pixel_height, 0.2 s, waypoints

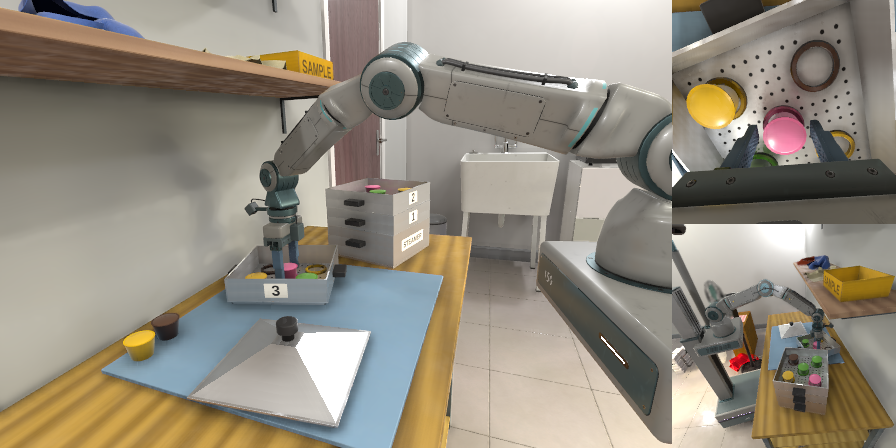R -131 335 823, 0 100 -1, 35 1 94, 63. Camera 382, -1 27 96, 100 4 0

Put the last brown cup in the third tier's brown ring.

R285260068
